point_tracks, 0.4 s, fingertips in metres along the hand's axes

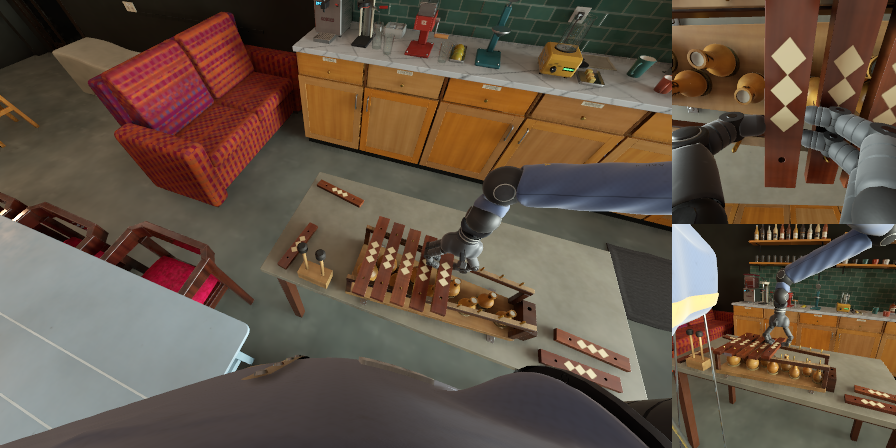R 366 139 848, -1 59 81, -93 -31 21, 37, tips 0 -30 158, 15 29 160, -15 29 160. Base. Camera 931, -1 -57 -82
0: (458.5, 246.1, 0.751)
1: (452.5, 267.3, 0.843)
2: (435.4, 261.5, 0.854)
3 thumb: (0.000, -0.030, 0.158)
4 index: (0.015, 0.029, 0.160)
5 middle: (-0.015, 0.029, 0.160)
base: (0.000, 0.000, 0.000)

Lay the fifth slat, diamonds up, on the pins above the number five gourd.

0: (459.4, 245.2, 0.746)
1: (454.5, 267.0, 0.837)
2: (434.9, 260.5, 0.850)
3 thumb: (0.000, -0.034, 0.159)
4 index: (0.015, 0.034, 0.160)
5 middle: (-0.015, 0.034, 0.160)
